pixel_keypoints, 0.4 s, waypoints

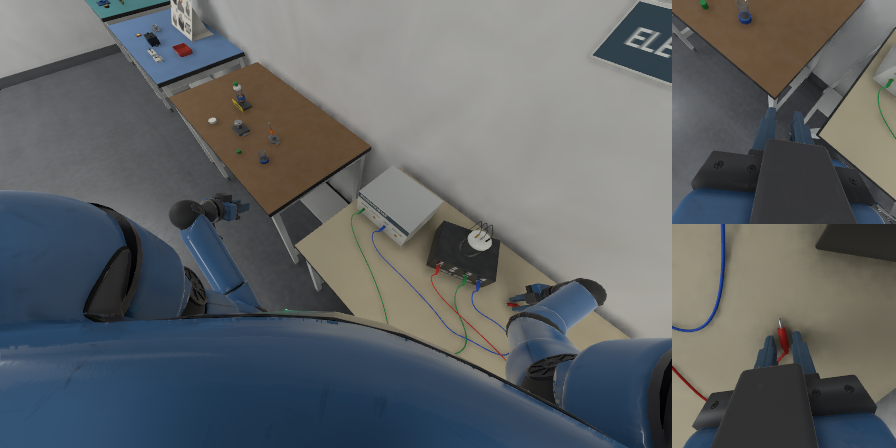R 664 295 823, -17 46 87, 11 -87 48, 24. L -324 -64 771, 20 -19 96, 95 26 -15, 24. Base. Camera 882, 0 -49 -87

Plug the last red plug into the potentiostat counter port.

R710610506678623512677614498 L381477500
